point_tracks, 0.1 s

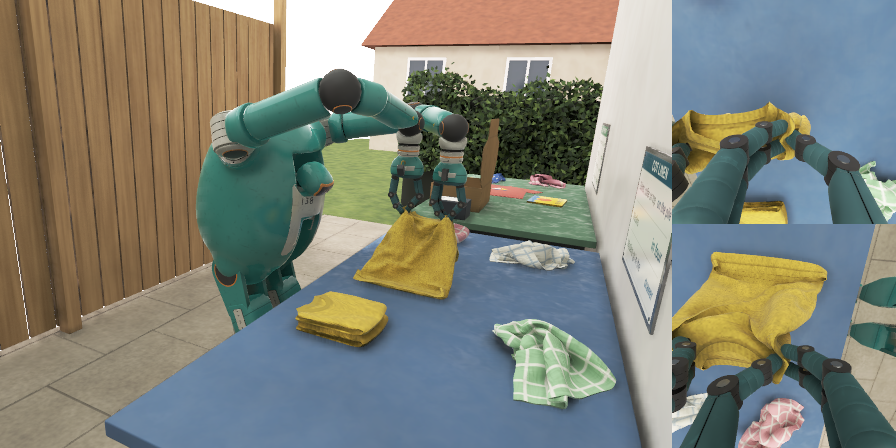R 192 -46 1288, -4 96 26, -95 -12 30, 0, tips 0 -10 146, 12 4 147, -12 6 147. L 301 -22 1241, -2 96 27, 81 17 -56, 0, tips 0 10 146, 12 -3 148, -12 -4 146. Base. Camera 1290, 4 -97 -26
0: (406.2, 164.4, 1.257)
1: (406.5, 207.2, 1.285)
2: (399.5, 206.4, 1.292)
3: (0.000, -0.010, 0.146)
4: (0.012, 0.004, 0.147)
5: (-0.012, 0.006, 0.147)
10: (449.2, 171.0, 1.209)
11: (449.1, 215.4, 1.236)
12: (442.1, 214.2, 1.247)
13: (0.000, 0.010, 0.146)
14: (0.012, -0.003, 0.148)
15: (-0.012, -0.004, 0.146)
base: (0.000, 0.000, 0.000)

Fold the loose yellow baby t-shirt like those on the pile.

0: (403.8, 149.7, 1.238)
1: (403.9, 193.5, 1.266)
2: (396.8, 192.8, 1.272)
3: (0.000, 0.015, 0.131)
4: (0.012, -0.014, 0.137)
5: (-0.012, -0.015, 0.136)
10: (447.3, 156.1, 1.188)
11: (447.2, 201.6, 1.214)
12: (440.1, 200.5, 1.225)
13: (0.000, -0.016, 0.132)
14: (0.012, 0.018, 0.136)
15: (-0.012, 0.015, 0.136)
